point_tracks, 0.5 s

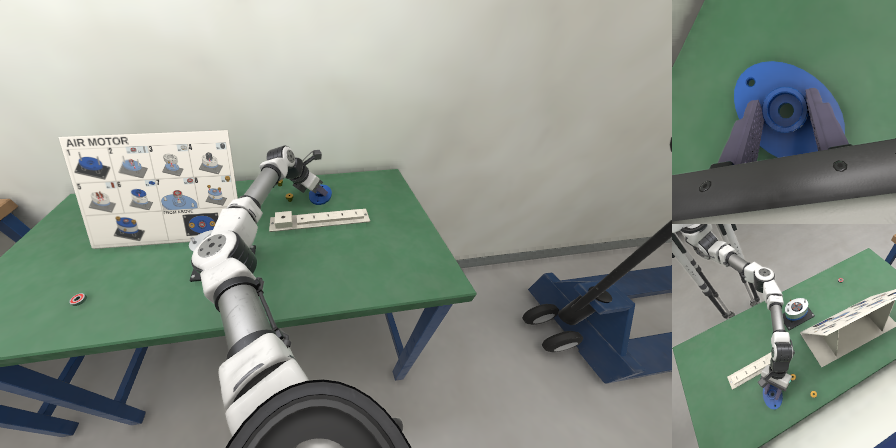R -60 -127 896, 45 28 85, 69 50 -53, 41. Camera 548, 0 -73 -69
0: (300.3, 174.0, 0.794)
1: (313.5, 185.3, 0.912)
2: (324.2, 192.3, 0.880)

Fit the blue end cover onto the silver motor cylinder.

0: (297.2, 170.8, 0.767)
1: (313.5, 184.7, 0.876)
2: (317.6, 186.9, 0.866)
